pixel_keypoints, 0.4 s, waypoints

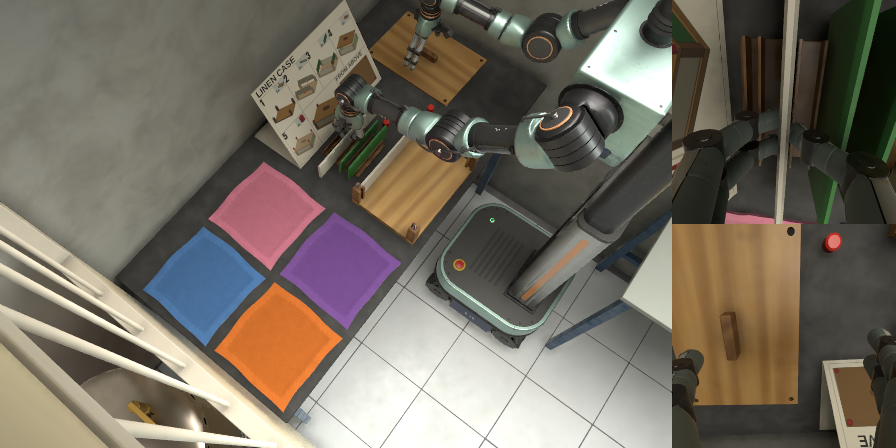R 267 -534 1727, 3 38 93, -62 73 -28, 126, tips 0 -75 146, 12 74 147, -12 74 147. L 37 -269 1717, -2 34 94, 79 58 -20, 2, tips 0 10 145, 12 -9 146, -12 -9 146. Base. Camera 2368, -2 -38 -93

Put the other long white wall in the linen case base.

R591195500600214500572260500 L513335499513368499509364498t500481490i500514493m500515493
